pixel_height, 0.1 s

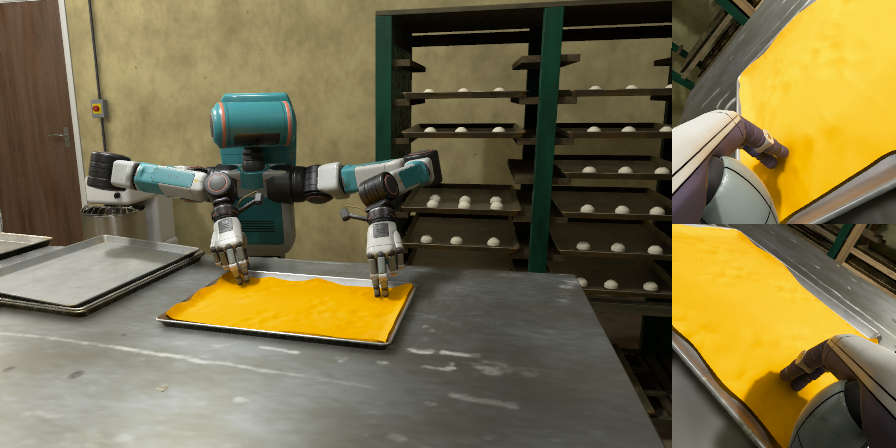R -221 402 1275, 24 97 0, 5 -1 -100, 78, tips 15 1 122, 24 94 122, 7 94 123, -8 31 78, -18 32 70. L 94 404 1179, 13 99 -2, 12 1 99, 75, tips 15 -2 122, 23 -93 122, 6 -93 123, -9 -31 79, -18 -32 71. Camera 424, 0 22 98, 100 2 0

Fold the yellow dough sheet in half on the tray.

R244274017501500500501t500500500i500499500m500500500r500500499l500500501 L381286015501500500499t500500500i500501500m501500500r500500499l500500500
